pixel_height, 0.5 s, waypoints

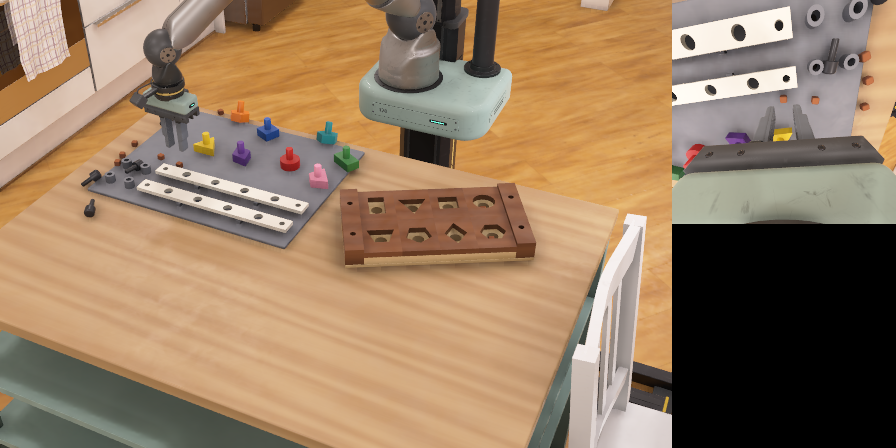R -359 1028 1663, 1 100 0, -87 1 49, 25. Camera 1098, -1 60 80, 100 1 0

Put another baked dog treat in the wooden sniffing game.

R178160026500504501500
